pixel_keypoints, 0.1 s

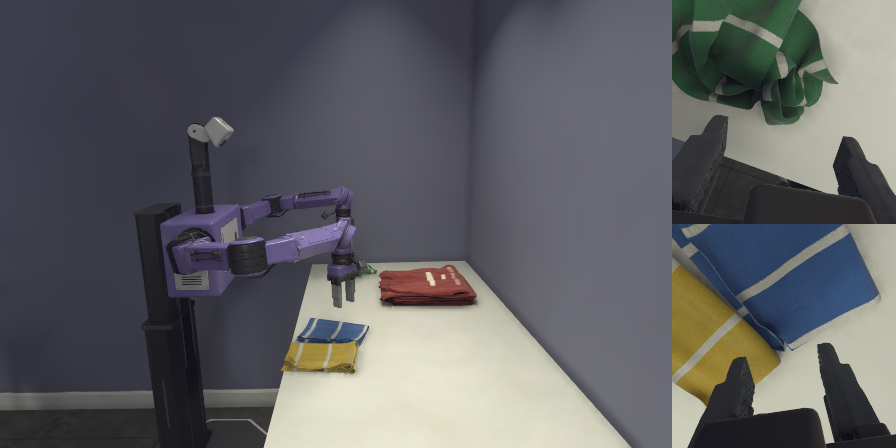R 25 237 1367, 3 98 21, 66 -18 73, 50. L 32 85 1961, 1 98 21, 21 21 -95, 81. Base. Camera 1456, -3 -98 -21

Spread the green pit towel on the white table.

R506557500 L507489495507532499506524494 B500500500
